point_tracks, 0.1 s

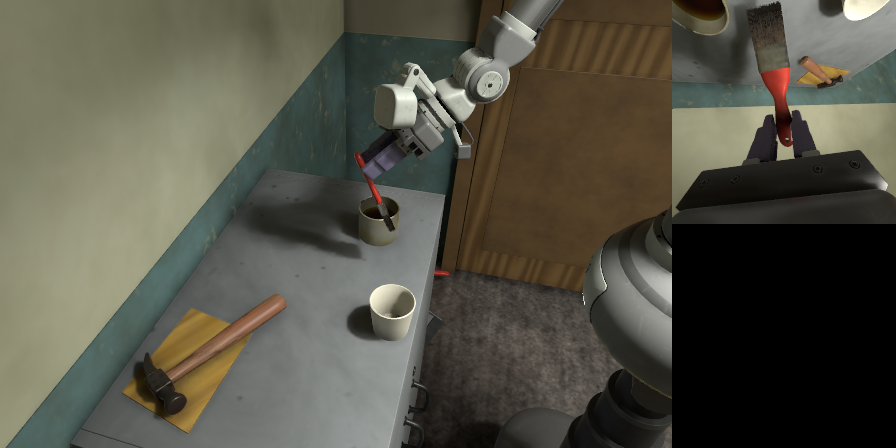R 57 -100 846, -75 58 32, 16 63 -76, 23. Camera 1605, -3 -77 -64
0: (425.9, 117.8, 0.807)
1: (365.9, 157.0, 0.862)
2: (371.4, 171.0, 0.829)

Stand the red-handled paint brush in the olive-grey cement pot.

0: (438.9, 111.2, 0.864)
1: (376.5, 142.8, 0.896)
2: (379.1, 148.7, 0.881)
